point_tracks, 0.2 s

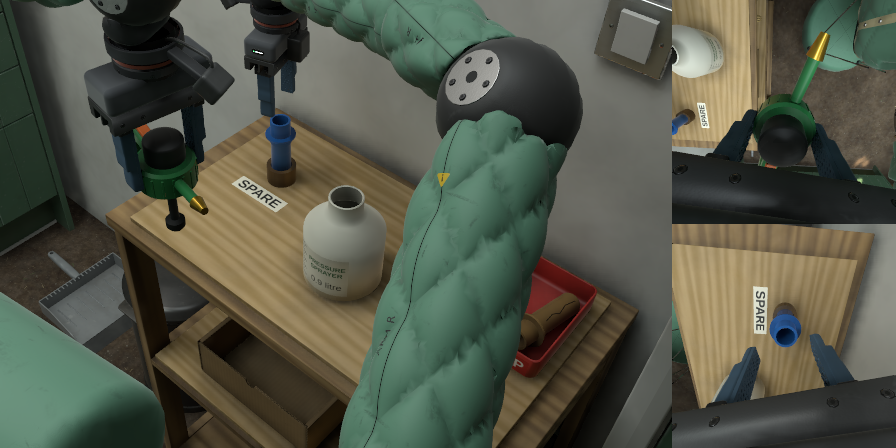R -87 -192 1156, -3 72 70, 39 -63 67, 58. L -175 -62 791, -3 72 70, -76 43 -48, 61. Camera 847, 3 -72 -70
0: (275.2, 23.1, 1.072)
1: (265.3, 108.9, 1.130)
2: (288.4, 81.6, 1.182)
10: (147.6, 61.1, 0.708)
11: (128.7, 178.2, 0.772)
12: (197.4, 147.0, 0.810)

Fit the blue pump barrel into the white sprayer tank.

0: (275.2, 22.8, 1.073)
1: (265.4, 108.5, 1.131)
2: (288.4, 81.1, 1.183)
10: (147.5, 60.8, 0.707)
11: (133.0, 175.9, 0.774)
12: (193.3, 148.6, 0.808)
